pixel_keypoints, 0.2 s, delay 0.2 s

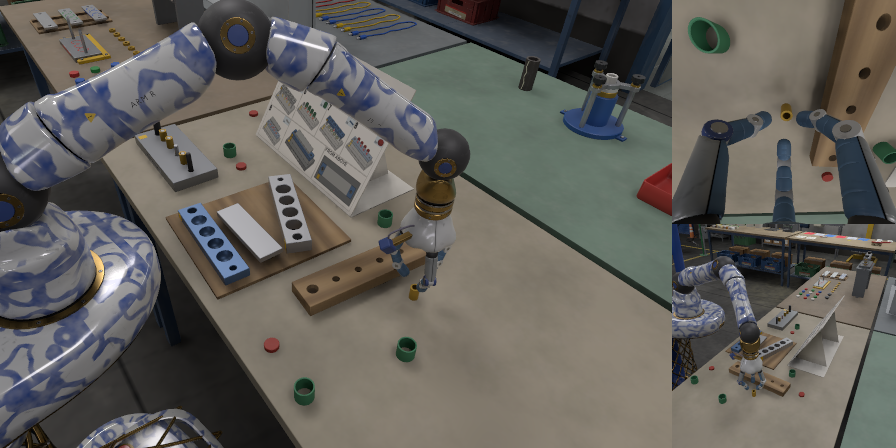R 148 89 896, -4 76 65, -9 -65 75, 34, tips 0 -25 147, 22 12 147, -22 13 147. Base. Camera 707, 3 -76 -64

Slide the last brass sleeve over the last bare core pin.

R592499501586593498578557503t500500500i500500500m500500500 B500500500
